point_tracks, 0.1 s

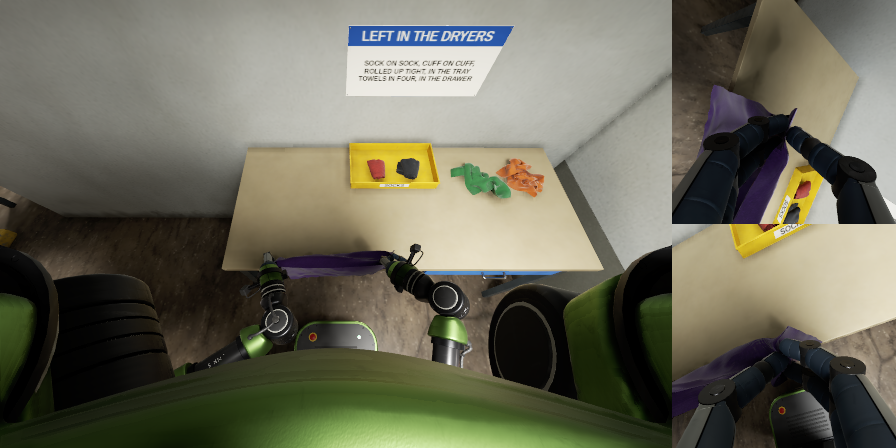R 172 109 745, -3 -17 98, 95 29 8, 0, tips 0 -5 146, 12 5 147, -12 5 147. L -196 122 753, -22 -19 96, -26 -93 -25, 0, tips 0 10 147, 12 -4 147, -12 -7 148. Base. Head 0 63. Camera 1813, 0 -45 -89
0: (403.2, 273.4, 0.627)
1: (388.0, 257.8, 0.745)
2: (394.2, 259.6, 0.746)
3: (0.000, -0.005, 0.146)
4: (0.012, 0.005, 0.147)
5: (-0.012, 0.005, 0.147)
10: (270.6, 278.5, 0.639)
11: (270.7, 259.6, 0.751)
12: (272.8, 265.3, 0.756)
13: (0.000, 0.010, 0.147)
14: (0.012, -0.004, 0.147)
15: (-0.012, -0.007, 0.148)
base: (0.000, 0.000, 0.000)
head: (0.000, 1.099)

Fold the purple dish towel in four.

0: (403.7, 275.6, 0.623)
1: (388.3, 259.4, 0.740)
2: (394.5, 261.2, 0.742)
3: (0.000, 0.020, 0.131)
4: (0.012, -0.015, 0.137)
5: (-0.012, -0.015, 0.137)
10: (270.1, 280.5, 0.635)
11: (270.3, 261.1, 0.747)
12: (272.4, 266.8, 0.752)
13: (0.000, -0.017, 0.131)
14: (0.012, 0.016, 0.136)
15: (-0.012, 0.016, 0.136)
base: (-0.024, 0.000, 0.000)
head: (0.001, 1.099)
